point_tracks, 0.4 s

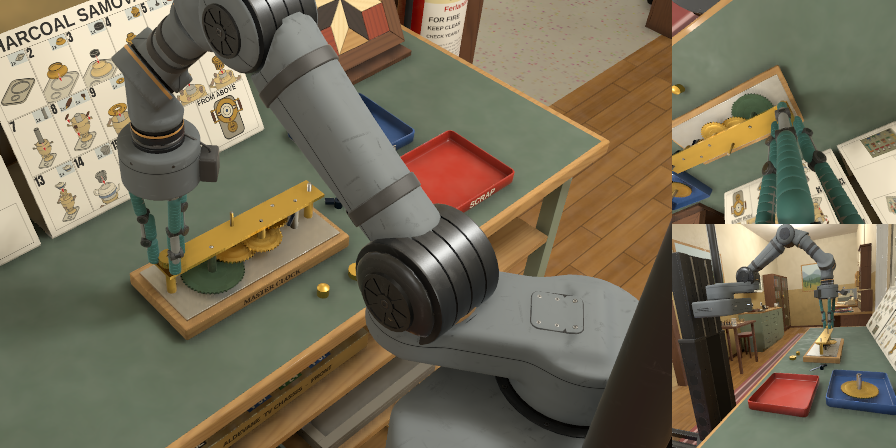R -225 41 1296, -5 74 67, -52 56 -65, 26. Base. Camera 1017, 5 -74 -67
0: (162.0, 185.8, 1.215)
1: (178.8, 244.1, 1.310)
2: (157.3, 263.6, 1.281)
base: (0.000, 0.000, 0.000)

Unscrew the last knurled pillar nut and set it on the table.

0: (161.8, 185.7, 1.215)
1: (164.9, 244.0, 1.309)
2: (170.1, 264.1, 1.281)
